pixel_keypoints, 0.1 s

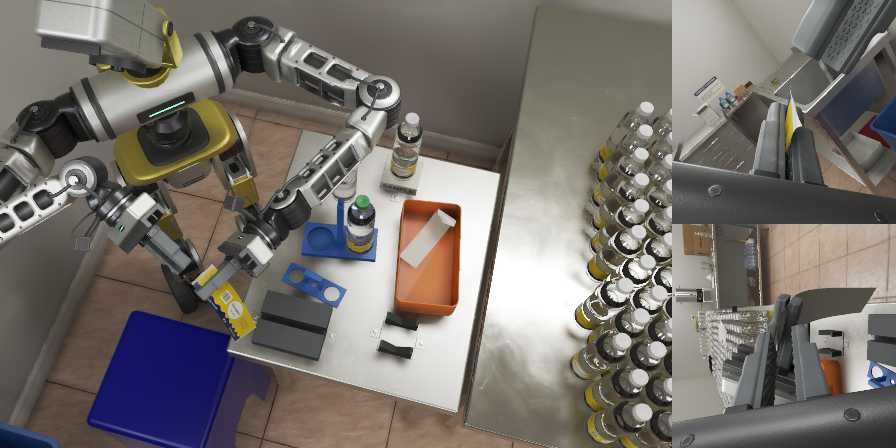R -261 66 1080, 71 69 14, -54 41 73, 14. L -222 113 1090, -67 67 -32, -48 -6 88, 2. Base. Camera 1393, 0 -43 -90

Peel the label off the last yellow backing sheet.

R297480472351558492342561495 L418526500367597498370600502
